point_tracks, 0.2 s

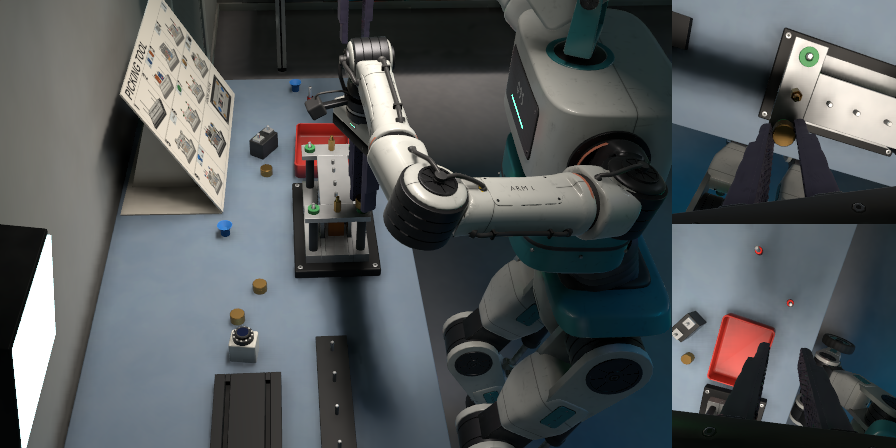R 37 -375 1587, -2 76 65, 98 -12 16, 32. L 44 -43 1327, -1 76 65, -50 -57 65, 24. Base. Camera 981, 2 -76 -65
0: (355.5, -24.2, 1.509)
1: (340.8, 34.9, 1.583)
2: (366.2, 32.8, 1.591)
10: (364.6, 137.2, 1.249)
11: (355.1, 190.0, 1.341)
12: (368.7, 204.5, 1.313)
base: (0.000, 0.000, 0.000)

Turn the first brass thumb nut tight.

0: (355.5, -24.3, 1.508)
1: (340.7, 34.8, 1.583)
2: (366.1, 32.7, 1.591)
10: (364.7, 137.1, 1.249)
11: (361.6, 193.3, 1.334)
12: (362.1, 200.9, 1.319)
